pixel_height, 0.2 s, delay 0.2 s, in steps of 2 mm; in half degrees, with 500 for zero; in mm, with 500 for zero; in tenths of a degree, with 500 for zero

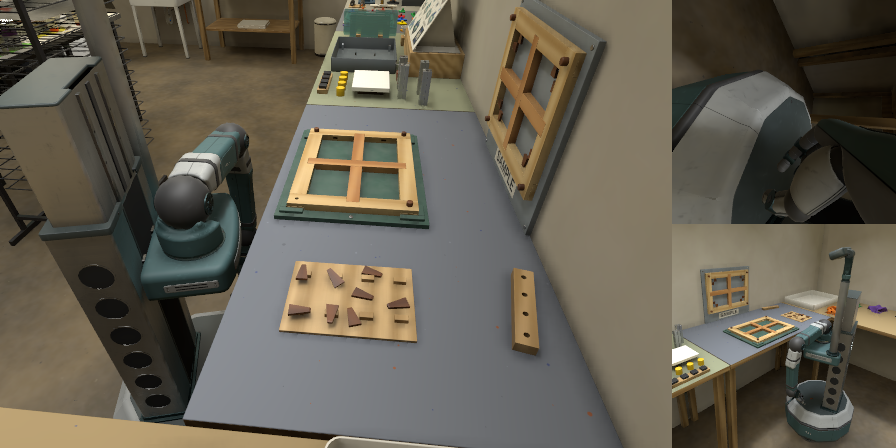R -324 1057 907, -55 76 -36, 63 9 -77, 15, tips 15 26 124, 16 67 125, 6 44 74. Base. Camera 1366, 1 62 79, 100 -1 0

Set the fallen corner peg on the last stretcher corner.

R232319153492506497502t500499501i500502500m500500500
